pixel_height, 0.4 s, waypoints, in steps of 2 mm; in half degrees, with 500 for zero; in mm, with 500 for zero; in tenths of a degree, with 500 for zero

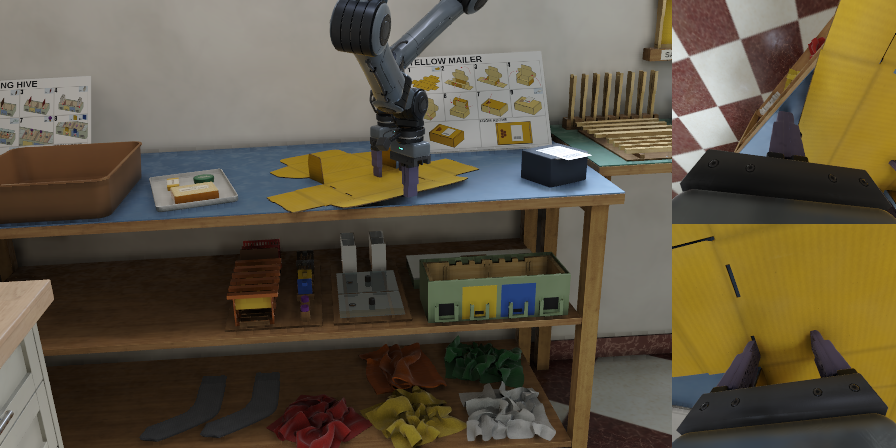R 123 517 1820, 0 100 0, -86 0 -51, 72. L 152 503 1578, 0 100 0, -51 0 86, 0. Base. Camera 1392, -2 34 94, 100 5 0

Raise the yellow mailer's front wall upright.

R390172433500499500501 L403196439500500500500 B500500500
